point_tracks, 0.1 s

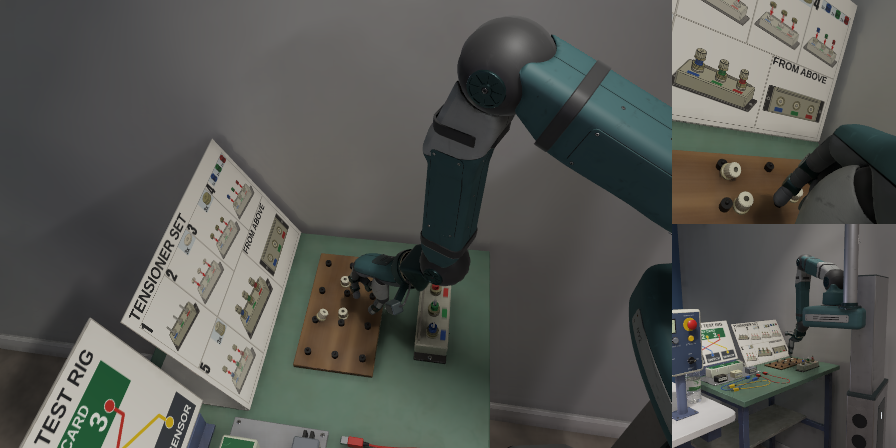R 54 142 1051, -14 71 69, -64 -60 48, 15, tips 15 25 125, 15 68 126, 6 44 74. Camera 1824, -6 -66 -75
0: (375.9, 255.9, 0.968)
1: (370.1, 305.3, 1.042)
2: (357.5, 292.8, 1.060)
3: (0.015, 0.025, 0.125)
4: (0.015, 0.068, 0.126)
5: (0.006, 0.044, 0.074)

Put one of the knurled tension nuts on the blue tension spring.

0: (360.4, 265.1, 0.971)
1: (356.9, 313.0, 1.047)
2: (343.5, 300.9, 1.062)
